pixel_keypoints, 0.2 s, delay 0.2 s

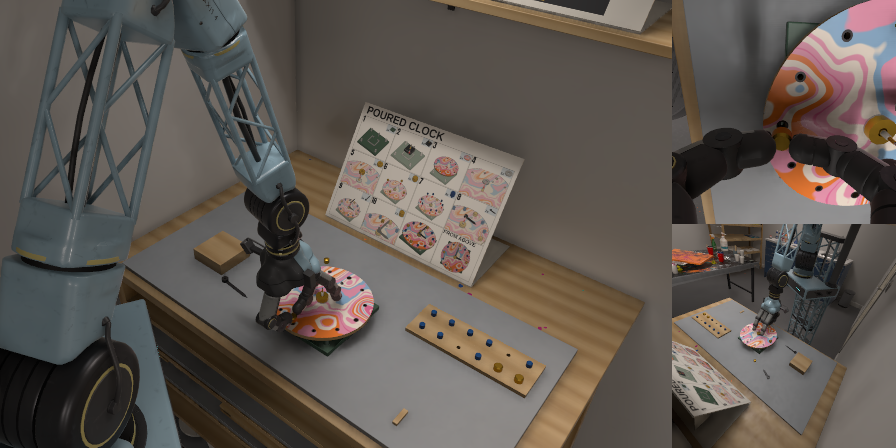R -83 176 1179, 5 75 65, 63 -53 57, 9, tips 0 -18 159, 30 95 176, 0 14 160, -30 95 176. Camera 1778, 2 -80 -59

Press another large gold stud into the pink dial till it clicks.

R450570502452640504459631500t500513492i500499500m500482489r500500500
